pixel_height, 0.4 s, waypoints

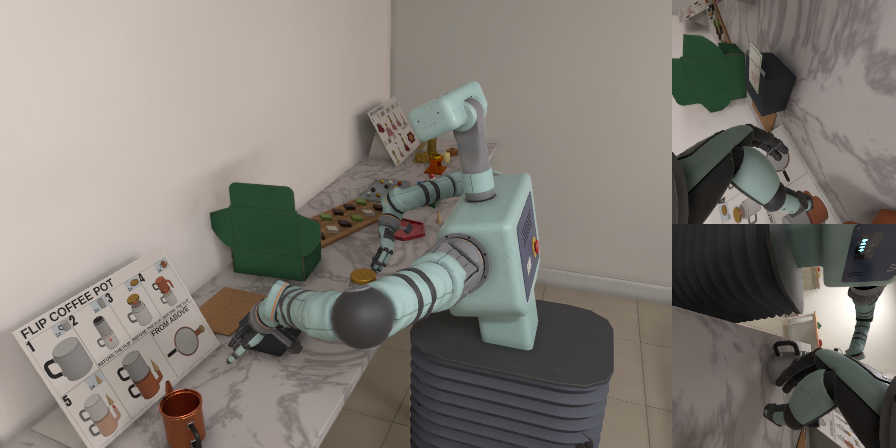R 86 770 1440, -52 84 -12, 10 -8 -99, 25, tips 13 21 104, 17 58 105, 3 59 105. L -237 720 987, -71 67 -20, 5 -23 -97, 56, tips 13 -5 105, 18 -73 106, 3 -74 105. Base. Camera 832, -1 40 92, 100 3 0

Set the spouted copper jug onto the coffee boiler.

R374266062500500500499t500500500i500499499m500500500 L200355131520453500501t500500500i500500500m500501500 B500500500
